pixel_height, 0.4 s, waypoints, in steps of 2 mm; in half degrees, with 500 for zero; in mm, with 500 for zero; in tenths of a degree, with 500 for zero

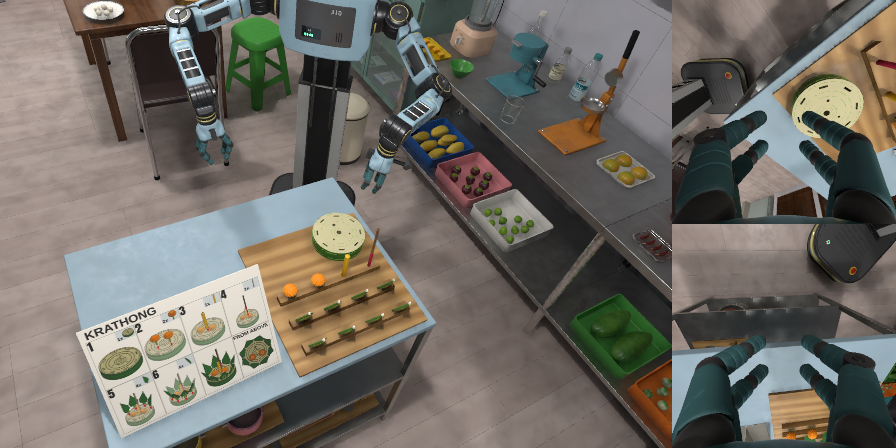R -268 1123 1240, 16 98 -7, 88 -11 46, 36, tips 19 -26 131, 19 26 131, -19 26 131, -19 -26 131. L 228 1080 1127, -17 98 3, -18 0 -98, 36, tips 19 26 131, 19 -26 131, -19 -26 131, -19 26 131. Base. Camera 2076, 8 75 66, 99 -11 0

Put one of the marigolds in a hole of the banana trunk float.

R216155476500500500501t500500499i500501500m500500500r500501500 L369182498500500500499t500500500i500499500m500500500r500500500 B507571428
